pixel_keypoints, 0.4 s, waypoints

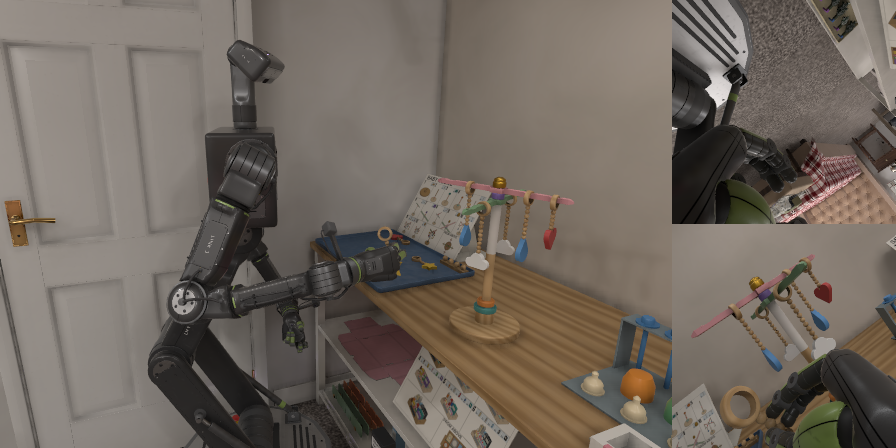R 126 64 1086, 27 -11 96, 95 -14 -28, 5, tips 15 37 124, 24 56 126, 6 58 125, -10 43 56, -22 41 51. L -111 368 1455, 21 -10 -97, -11 -99 8, 30, tips 15 -24 125, 24 -70 125, 7 -69 125, -10 -40 66, -22 -39 59. Base. Camera 1383, 0 -96 -27

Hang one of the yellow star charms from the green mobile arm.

R592543386600519390608520389t502512496i498493498m499494497r500500500l500500500 L460659500t500500500i500499500m500499500l500500500
